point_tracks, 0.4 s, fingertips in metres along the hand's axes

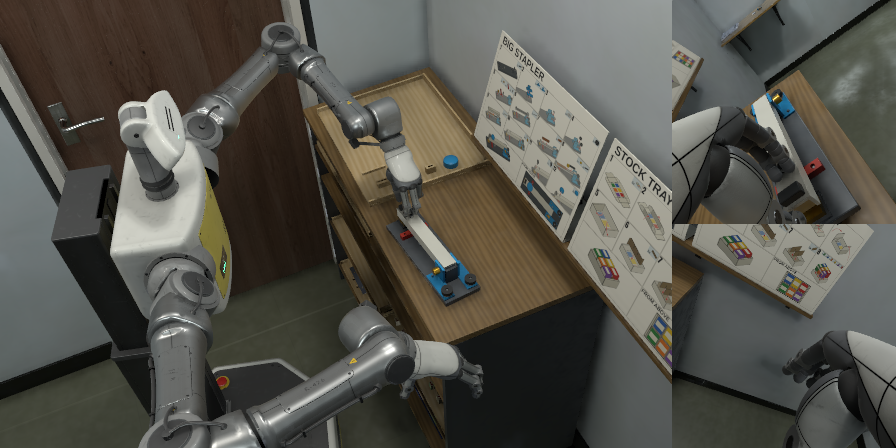R 182 287 1322, 13 68 72, 99 -15 -4, 104, tips 9 -10 133, 25 112 135, 7 113 135, -11 113 131. L 171 -51 1867, 13 69 71, -42 -61 67, 38, tips 14 -24 134, 25 -78 136, 7 -78 136, -11 -44 70. Base. Camera 1428, -13 -68 -72
0: (435.0, 346.1, 1.235)
1: (402.8, 388.4, 1.324)
2: (471.6, 378.7, 1.319)
3 thumb: (0.009, -0.010, 0.133)
4 index: (0.025, 0.112, 0.135)
5 middle: (0.007, 0.113, 0.135)
6 ring: (-0.011, 0.113, 0.131)
10: (399.2, 167.4, 1.782)
11: (397.2, 196.1, 1.887)
12: (408.3, 209.8, 1.848)
13 thumb: (0.014, -0.024, 0.134)
14 index: (0.025, -0.078, 0.136)
15 middle: (0.007, -0.078, 0.136)
16 ring: (-0.011, -0.044, 0.070)
base: (0.000, 0.000, 0.000)

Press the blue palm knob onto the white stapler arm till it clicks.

0: (435.0, 346.0, 1.235)
1: (402.7, 388.3, 1.324)
2: (471.6, 378.6, 1.319)
10: (399.1, 161.9, 1.773)
11: (396.9, 191.0, 1.878)
12: (408.2, 204.8, 1.838)
13 thumb: (0.014, -0.023, 0.134)
15 middle: (0.007, -0.079, 0.136)
16 ring: (-0.011, -0.044, 0.071)
